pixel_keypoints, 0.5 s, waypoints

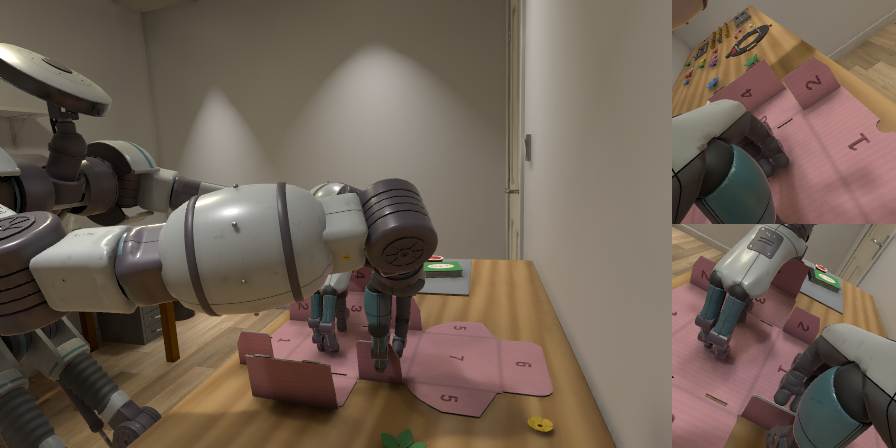R 74 195 642, -6 98 21, 34 -18 92, 25, tips 21 35 153, 30 81 155, 6 81 155. L -4 206 800, 6 99 16, 34 -17 93, 66, tips 21 -14 153, 30 -100 154, 6 -101 154. Base. Camera 351, -6 -99 -16

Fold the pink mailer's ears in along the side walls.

R556585501545707497552684504t500499500i500500500m500500500 L494583505505657508489688502t500499500i501496501m499498501 B500500500
